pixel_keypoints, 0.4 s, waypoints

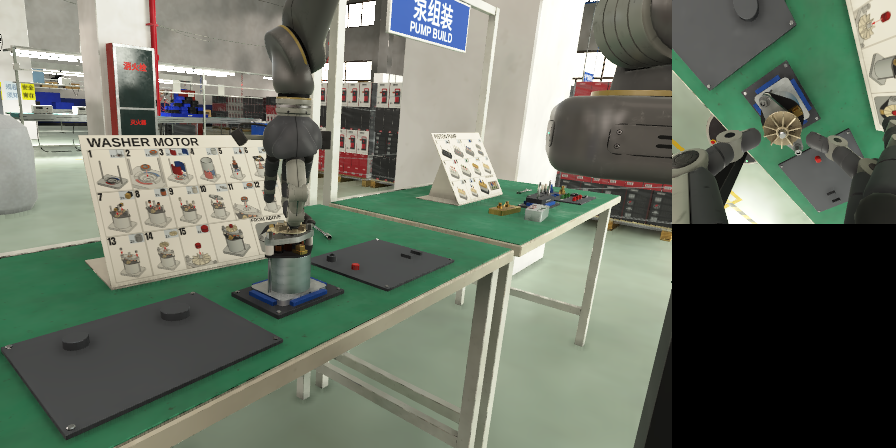R -80 -13 806, -5 97 24, -21 -25 95, 57, tips 0 -41 164, 30 123 158, 0 39 166, -30 124 157. Base. Camera 328, 5 -97 -24

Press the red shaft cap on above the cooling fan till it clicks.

R482353546482456561477448528t500513494i500502499m500486494r500500499 B500500500
